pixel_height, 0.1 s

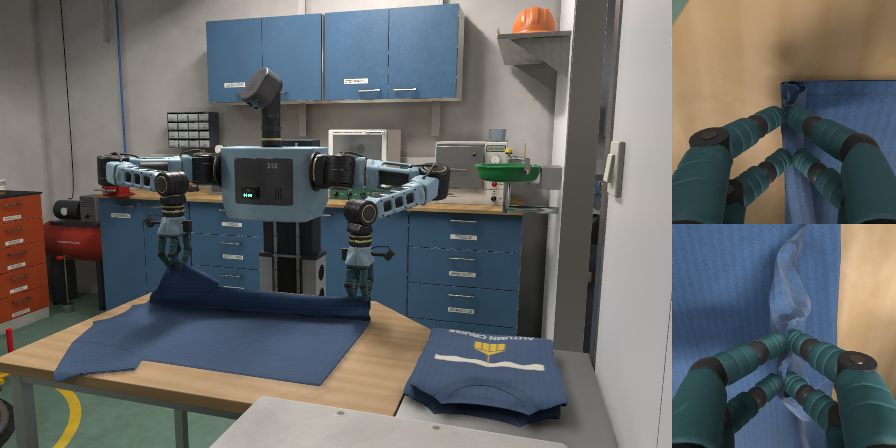R -439 350 1495, 0 100 0, 32 0 95, 0, tips 18 -4 128, 19 8 132, -19 5 131, -19 -8 129. L 63 418 1429, 0 100 0, -31 0 -95, 0, tips 19 8 131, 19 -7 132, -19 -1 130, -19 14 130. Base. Camera 493, 0 16 99, 100 0 0

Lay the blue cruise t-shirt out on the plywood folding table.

R174264140501500500500t500524484i500457463m500460465r500535473 L359294074501500500501t500469479i500542464m500536467r500461472 B500500500
